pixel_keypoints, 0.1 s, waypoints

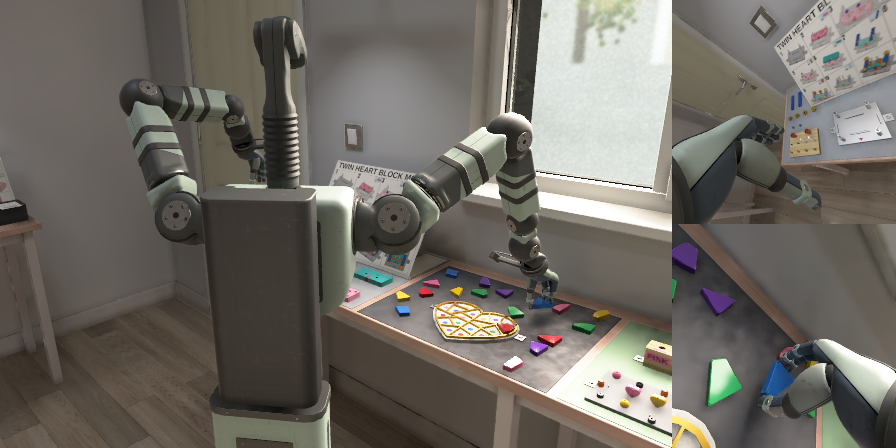R 512 197 1352, 2 95 30, 82 -19 53, 43, tips 13 11 104, 20 66 105, 5 67 105, -8 34 52. L -226 -118 1531, 2 95 31, -16 30 -94, 81, tips 13 10 103, 18 -89 104, 3 -89 105, -11 -90 102. Base. Camera 661, -2 -95 -31

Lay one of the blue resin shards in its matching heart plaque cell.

R687542505677610508689604502t501506499i500497500m500495499r500500499 L418375500416443500426431500 B500500500
